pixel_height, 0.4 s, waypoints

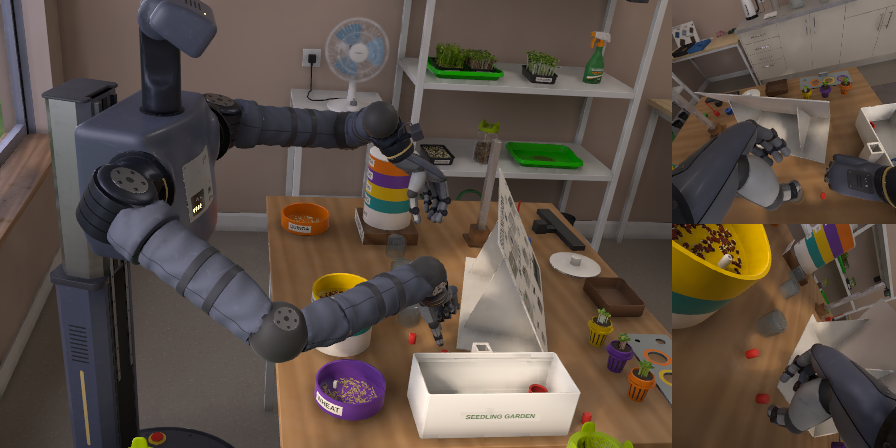R 276 819 1189, 35 94 -2, 8 0 100, 20, tips 15 22 125, 15 71 126, 6 43 74, -10 40 66, -22 39 59. L 237 610 1293, 8 94 -34, -90 -8 -43, 33, tips 15 -23 124, 21 -71 125, 4 -71 126, -12 -71 122, -28 -74 109. Base. Camera 885, 4 44 90, 100 -8 0

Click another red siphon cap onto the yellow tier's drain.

R444350021500500500501t500500500i500500500m500500501r500500500l501500501 L427216275500500500499t500500500r500500500l500500500 B500500500
